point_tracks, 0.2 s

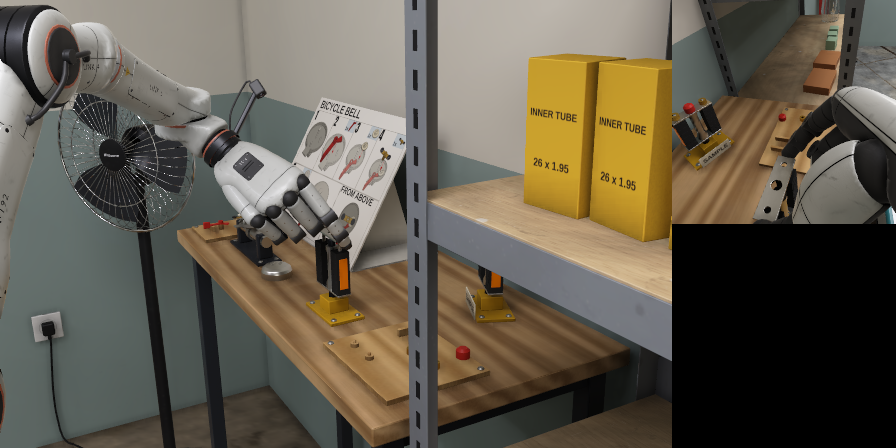R -13 10 1191, 60 64 49, 44 25 -86, 52, tips 22 17 177, 21 116 178, 9 64 89, -14 61 79, -31 59 72. Camera 506, -4 -95 -30
0: (278.3, 178.5, 1.132)
1: (317.2, 223.4, 1.222)
2: (336.6, 235.3, 1.160)
3: (0.022, 0.017, 0.177)
4: (0.021, 0.116, 0.178)
5: (0.009, 0.064, 0.089)
6: (-0.014, 0.061, 0.079)
7: (-0.031, 0.059, 0.072)

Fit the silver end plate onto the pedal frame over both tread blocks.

0: (278.7, 181.5, 1.134)
1: (319.4, 227.3, 1.217)
2: (334.8, 236.8, 1.168)
3: (0.023, 0.026, 0.177)
4: (0.022, 0.107, 0.177)
5: (0.009, 0.064, 0.090)
